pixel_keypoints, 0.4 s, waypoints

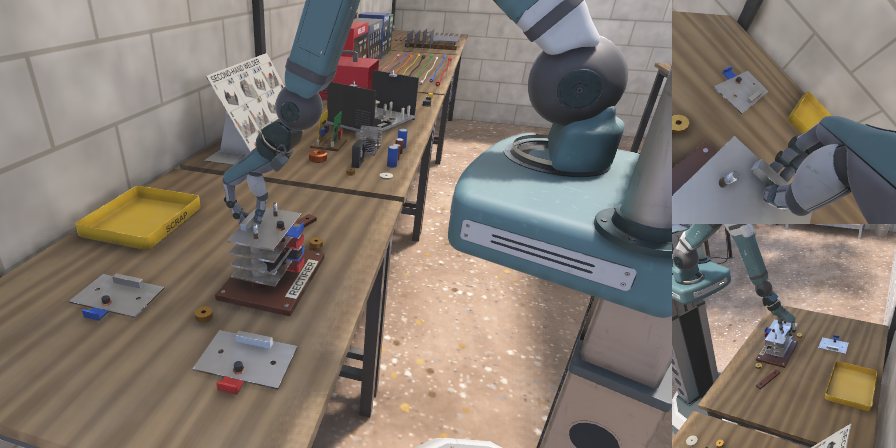R -161 -15 875, 6 86 50, -96 -10 27, 13, tips 15 33 125, 24 61 127, 6 62 126. Base. Camera 552, 2 -87 -49

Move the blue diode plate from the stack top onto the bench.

R404398500419488502409486498t501511497i499491497m500495498 B500500500
